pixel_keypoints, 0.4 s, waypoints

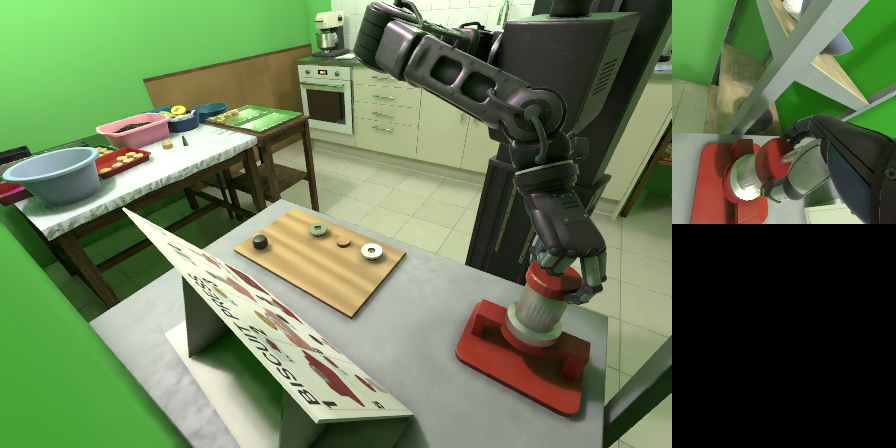R 287 67 405, 7 81 59, 22 56 -80, 53, tips 13 7 105, 21 73 105, 5 74 105, -8 34 48, -18 34 43. Base. Camera 1327, -7 -81 -58

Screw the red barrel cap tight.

R752457502718554476713596527t500516499i498490500m500490499r499501499l500501500 B500500500
